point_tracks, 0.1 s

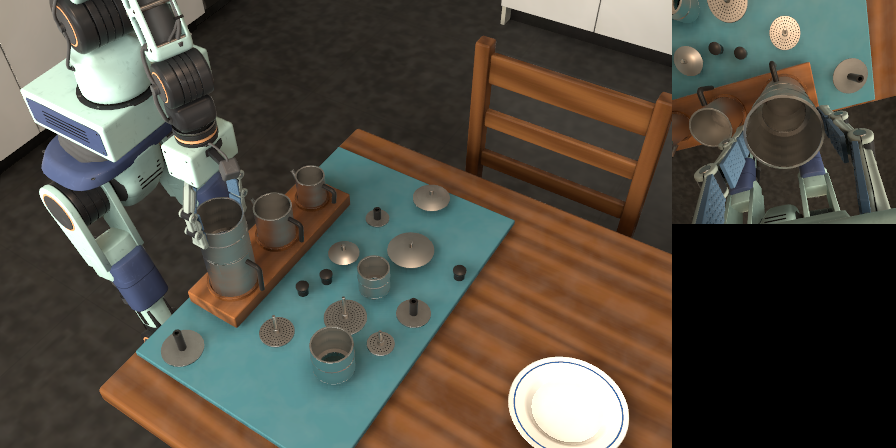R -190 -8 1235, 6 68 73, -57 63 -53, 82. Base. Camera 1090, -7 -67 -74
0: (203.9, 163.9, 1.147)
1: (238.1, 199.0, 1.262)
2: (197.1, 238.1, 1.208)
base: (0.000, 0.000, 0.000)

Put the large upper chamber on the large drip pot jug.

0: (204.0, 164.4, 1.147)
1: (240.9, 196.9, 1.266)
2: (194.2, 241.4, 1.205)
